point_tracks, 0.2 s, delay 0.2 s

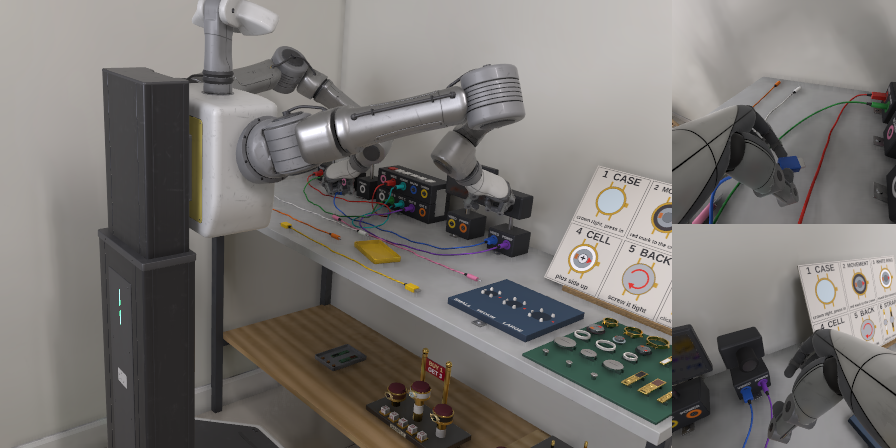R 369 -37 1773, 1 59 81, 99 9 -8, 22, tips 15 24 122, 17 77 124, 7 47 80, -11 44 71. L 9 -92 2186, 2 69 72, 99 7 -10, 5, tips 17 -35 122, 19 -65 124, 7 -47 70, -11 -45 62. Base. Camera 655, 6 -95 -32
0: (494.1, 176.3, 1.676)
1: (477.1, 206.9, 1.775)
2: (494.5, 208.5, 1.772)
3: (0.015, 0.024, 0.122)
4: (0.017, 0.077, 0.124)
5: (0.007, 0.047, 0.080)
6: (-0.011, 0.044, 0.071)
10: (337.1, 162.6, 2.100)
11: (342.0, 192.9, 2.185)
12: (333.7, 192.3, 2.188)
13: (0.017, -0.035, 0.122)
14: (0.019, -0.065, 0.124)
15: (0.007, -0.047, 0.070)
16: (-0.011, -0.045, 0.062)
base: (0.000, 0.000, 0.000)

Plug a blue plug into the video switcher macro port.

0: (494.1, 176.3, 1.676)
1: (477.2, 206.9, 1.775)
2: (494.5, 208.5, 1.772)
10: (338.2, 162.1, 2.095)
11: (341.5, 191.5, 2.183)
12: (334.9, 191.0, 2.185)
13: (0.018, -0.047, 0.118)
14: (0.020, -0.052, 0.118)
15: (0.007, -0.048, 0.068)
16: (-0.011, -0.046, 0.061)
